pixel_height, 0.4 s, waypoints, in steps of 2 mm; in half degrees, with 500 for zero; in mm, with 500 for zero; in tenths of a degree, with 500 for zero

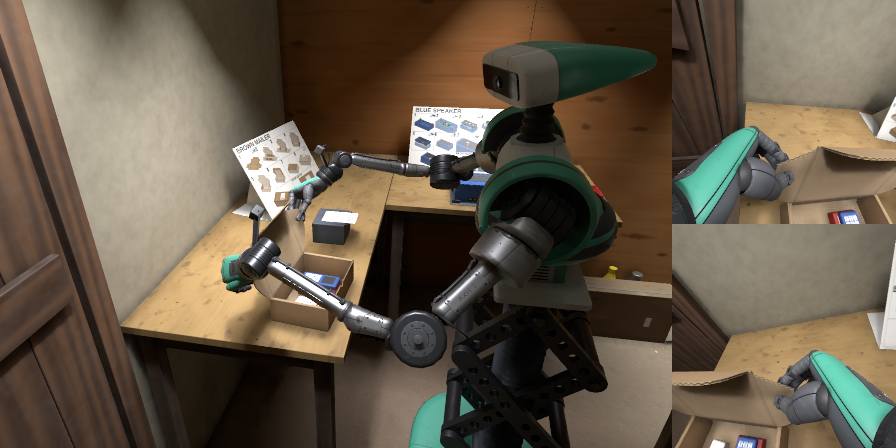R -125 600 1192, -19 66 -73, -89 20 41, 0, tips 16 41 124, 23 53 125, 5 53 124, -12 52 122, -28 51 110. L -210 599 910, 23 66 72, 97 -19 -14, 0, tips 16 -41 124, 20 -53 125, 5 -52 125, -13 -51 121, -27 -51 109. Base. Camera 1572, -1 46 89, 100 1 0

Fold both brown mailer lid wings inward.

R299216488506531499500t504532483i497481490m500493497r501495498l500501500 L256267489494469502500t504469484i500518490m500510495r501504499l500499500 B500500499
